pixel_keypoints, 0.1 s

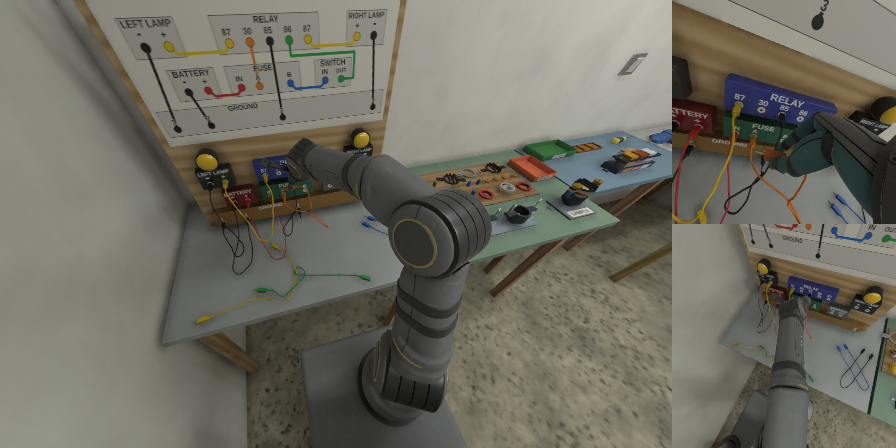R -133 -113 678, -39 57 73, 16 -73 66, 1, tips 12 30 105, 13 50 106, 6 38 55. Base. Head -15 48. Camera 669, 0 -67 -74

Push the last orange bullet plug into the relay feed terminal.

R463398491450442506453439497t501510497i502491497m500500500 E500500
